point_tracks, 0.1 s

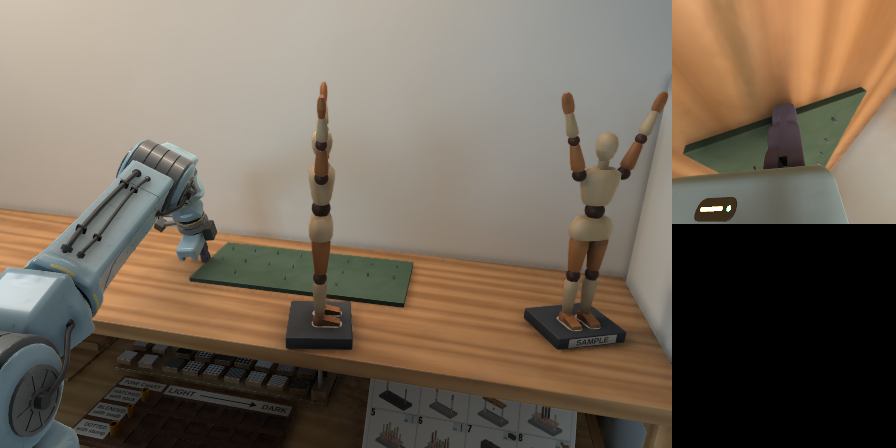R -306 76 1305, 13 78 61, 10 -62 78, 0. Camera 541, 2 -94 -34
0: (189.1, 214.8, 1.233)
1: (202.9, 258.3, 1.298)
2: (205.3, 252.7, 1.313)

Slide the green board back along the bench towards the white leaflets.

0: (200.8, 215.4, 1.230)
1: (215.0, 259.3, 1.294)
2: (217.3, 253.7, 1.309)
